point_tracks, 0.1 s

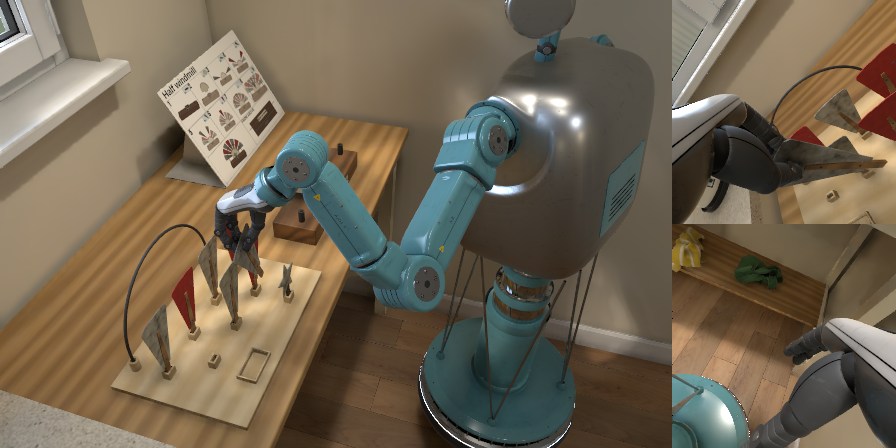R 382 -10 1607, 15 94 30, -84 -4 54, 96, tips 15 -12 123, 21 106 124, 4 106 125. L -161 35 970, -7 82 57, 97 20 -16, 0, tips 15 -41 124, 21 -51 125, 4 -52 125. Base. Camera 1736, -2 -76 -65
0: (465.9, 178.8, 1.572)
1: (489.3, 220.3, 1.576)
2: (449.8, 218.7, 1.639)
3: (0.015, -0.012, 0.123)
4: (0.021, 0.106, 0.124)
5: (0.004, 0.106, 0.125)
10: (240.0, 183.4, 0.902)
11: (247.1, 244.3, 0.969)
12: (236.2, 242.0, 0.972)
13: (0.015, -0.041, 0.124)
14: (0.021, -0.051, 0.125)
15: (0.004, -0.052, 0.125)
base: (0.000, 0.000, 0.000)

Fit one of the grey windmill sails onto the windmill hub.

10: (247.2, 170.1, 0.920)
11: (258.6, 223.5, 1.002)
12: (247.9, 221.5, 1.006)
13: (0.017, -0.056, 0.118)
14: (0.020, -0.041, 0.121)
15: (0.005, -0.047, 0.122)
